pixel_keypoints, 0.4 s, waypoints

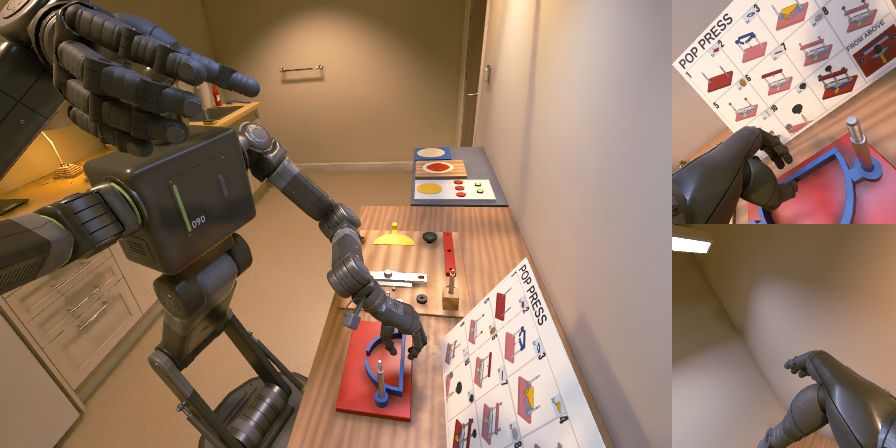R -80 -97 245, 95 32 6, -6 34 -94, 96, tips 15 -12 123, 21 106 124, 4 106 125, -13 107 122, -28 104 102. L 148 284 787, 12 87 48, -97 0 23, 22, tips 15 -28 125, 24 -65 125, 7 -66 125, -10 -40 66, -22 -39 59. Base. Camera 716, -10 -86 -50

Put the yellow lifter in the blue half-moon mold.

R214201501409293500345284500 L563624496553683497575685495t500500500i500499500m500500500r500500500l501500500 B500500500
